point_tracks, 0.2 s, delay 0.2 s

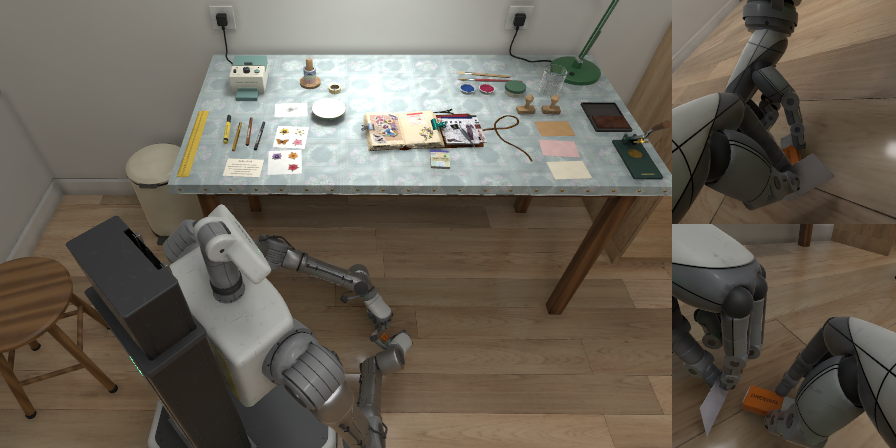R 202 436 1796, -27 28 92, 80 -47 37, 8, tips 16 32 134, 17 64 135, 7 48 67, -11 47 60. L 159 390 1804, 5 70 71, -73 -46 51, 0, tips 18 -45 134, 18 -56 135, 7 -47 71, -11 -45 63. Camera 1666, 0 -67 -75
0: (402.1, 338.3, 1.686)
1: (386.5, 342.2, 1.791)
2: (392.2, 338.0, 1.801)
3: (0.016, 0.032, 0.134)
4: (0.017, 0.064, 0.135)
5: (0.007, 0.048, 0.067)
6: (-0.011, 0.047, 0.060)
10: (378.0, 308.9, 1.719)
11: (375.5, 325.7, 1.809)
12: (379.7, 328.7, 1.799)
13: (0.018, -0.045, 0.134)
14: (0.018, -0.056, 0.135)
15: (0.007, -0.047, 0.071)
16: (-0.011, -0.045, 0.063)

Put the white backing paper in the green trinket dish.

0: (406.5, 338.2, 1.660)
1: (391.3, 341.6, 1.767)
2: (395.4, 338.5, 1.775)
3: (0.014, 0.061, 0.123)
4: (0.023, 0.035, 0.122)
5: (0.007, 0.048, 0.068)
6: (-0.011, 0.046, 0.060)
10: (375.2, 300.1, 1.696)
11: (372.9, 317.6, 1.787)
12: (377.1, 320.7, 1.776)
13: (0.019, -0.064, 0.125)
14: (0.022, -0.036, 0.126)
15: (0.007, -0.048, 0.068)
16: (-0.011, -0.046, 0.061)
